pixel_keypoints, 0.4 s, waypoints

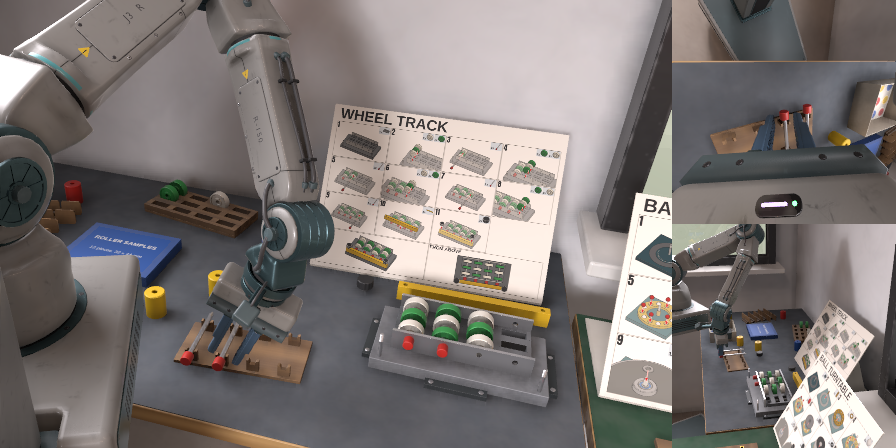R -150 172 865, -46 73 50, -87 -48 -10, 26. Base. Camera 648, 7 -87 -50

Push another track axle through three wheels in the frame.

R417623521397718520369697520 B500500500
